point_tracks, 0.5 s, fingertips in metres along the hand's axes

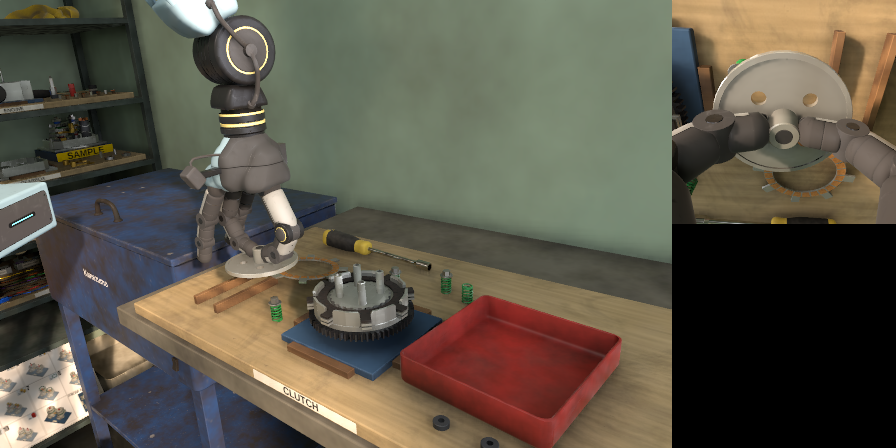R -107 46 736, 8 94 32, -75 -16 65, 16, tips 0 -21 157, 30 95 176, 0 19 159, -30 108 171. Camera 371, -7 -94 -32
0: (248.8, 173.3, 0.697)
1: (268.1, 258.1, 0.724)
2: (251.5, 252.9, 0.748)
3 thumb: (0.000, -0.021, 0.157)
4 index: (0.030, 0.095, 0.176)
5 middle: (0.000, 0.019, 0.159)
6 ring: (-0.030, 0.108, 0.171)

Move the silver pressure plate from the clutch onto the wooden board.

0: (213.3, 200.2, 0.755)
1: (229.1, 276.6, 0.787)
2: (220.6, 273.4, 0.801)
3 thumb: (0.000, -0.014, 0.154)
5 middle: (0.000, 0.007, 0.153)
6 ring: (-0.030, 0.107, 0.171)
